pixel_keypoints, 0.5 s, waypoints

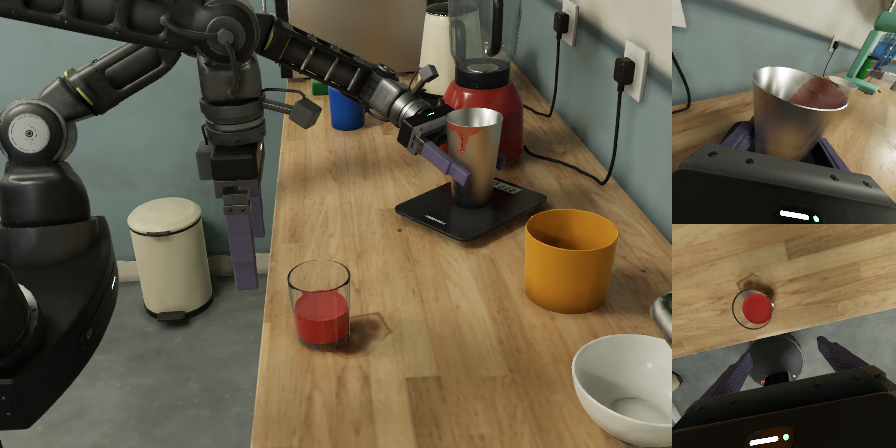R -100 32 889, 5 89 46, 3 46 -89, 110. L 238 -92 1251, 63 60 -49, -76 33 -56, 78. Camera 590, -5 -89 -46

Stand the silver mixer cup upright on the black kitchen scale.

R403398500 L593358500616434493668400507
